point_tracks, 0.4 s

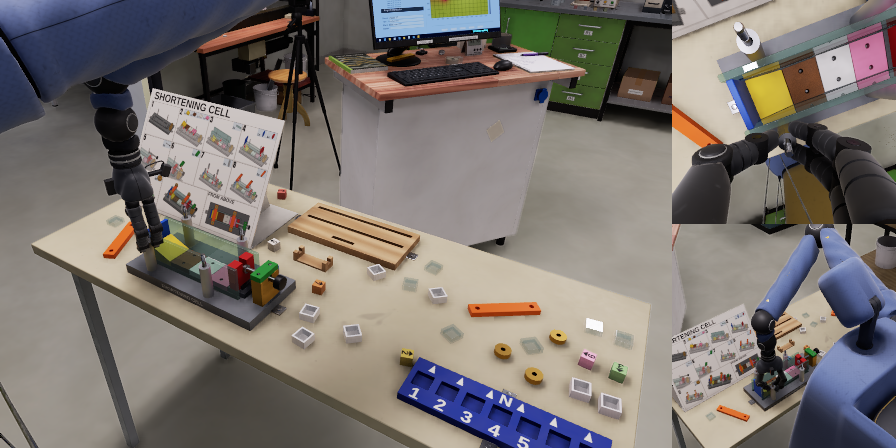R -415 32 1111, 3 87 50, 58 39 -72, 9, tips 0 -17 176, 15 15 178, -15 16 177. Base. Camera 727, 2 -85 -53
0: (132.2, 187.9, 1.051)
1: (142.6, 234.8, 1.121)
2: (146.7, 240.4, 1.100)
3: (0.000, -0.017, 0.176)
4: (0.015, 0.015, 0.178)
5: (-0.015, 0.016, 0.177)
base: (0.000, 0.000, 0.000)

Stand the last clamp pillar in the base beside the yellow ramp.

0: (130.8, 187.6, 1.048)
1: (140.2, 234.1, 1.120)
2: (146.8, 240.6, 1.096)
3: (0.000, -0.021, 0.176)
4: (0.015, 0.019, 0.178)
5: (-0.015, 0.020, 0.178)
